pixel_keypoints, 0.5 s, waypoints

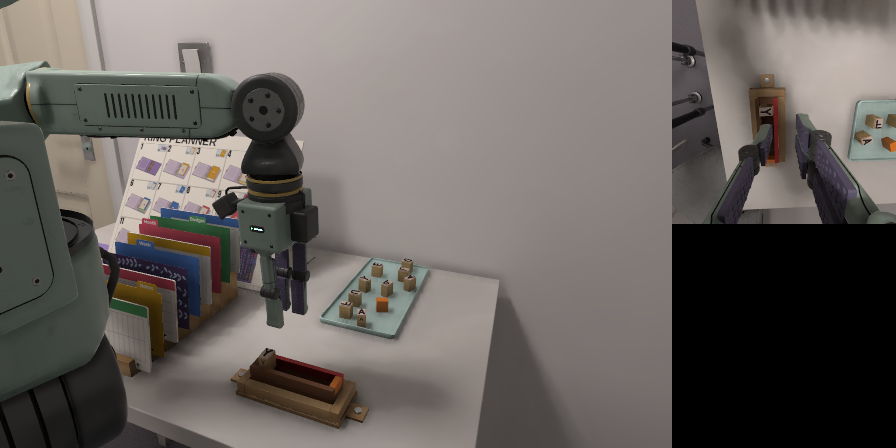R -67 104 544, 1 93 36, 41 -33 85, 27. Base. Camera 387, 0 -94 -33

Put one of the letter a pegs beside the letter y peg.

R480478564501574656513535617
